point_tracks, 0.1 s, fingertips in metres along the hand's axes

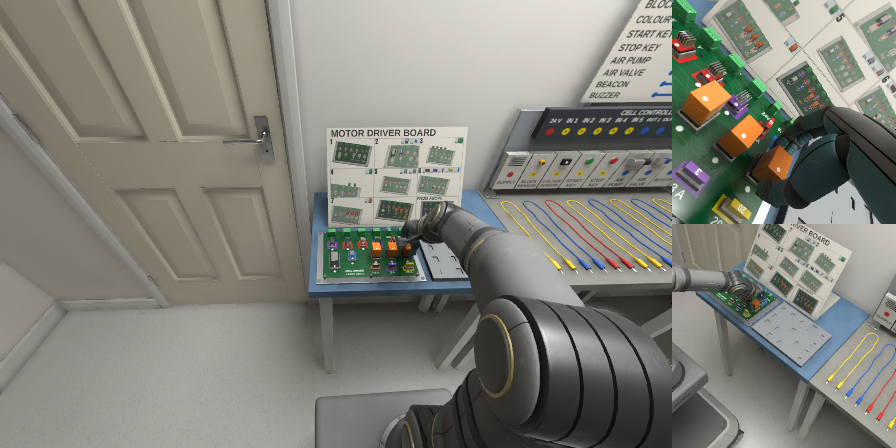R 194 61 674, -1 73 68, -4 -68 73, 37, tips 12 15 104, 20 64 105, 5 64 105. Base. Camera 549, 0 -74 -67
0: (417.9, 211.8, 0.592)
1: (410.1, 254.1, 0.653)
2: (404.8, 238.3, 0.694)
3 thumb: (0.012, 0.015, 0.104)
4 index: (0.020, 0.064, 0.105)
5 middle: (0.005, 0.064, 0.105)
base: (0.000, 0.000, 0.000)

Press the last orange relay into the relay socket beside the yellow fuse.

0: (420.9, 203.1, 0.573)
1: (412.6, 247.5, 0.634)
2: (407.0, 231.6, 0.675)
